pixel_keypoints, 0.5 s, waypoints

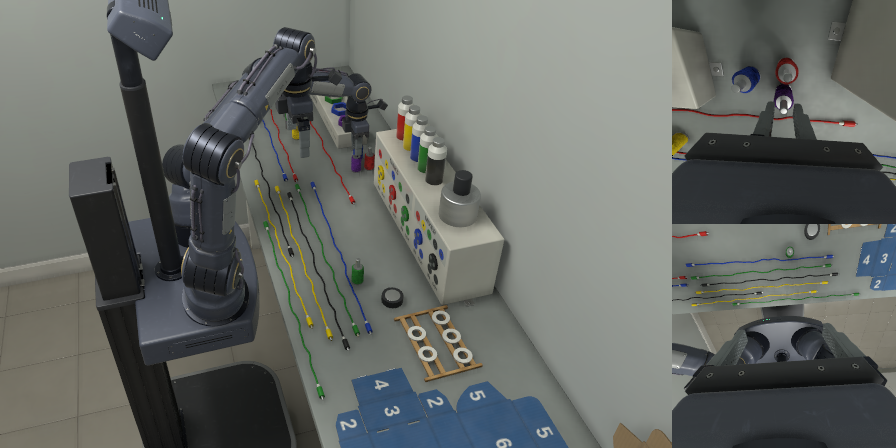R -87 -197 1515, 0 76 65, 29 62 -73, 110. L 67 -246 2164, 1 76 65, 28 62 -73, 26. Base. Camera 1301, 0 -76 -65

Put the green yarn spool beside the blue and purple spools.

R459301499455349500469393500 L521331457523388457517374461 B500500500
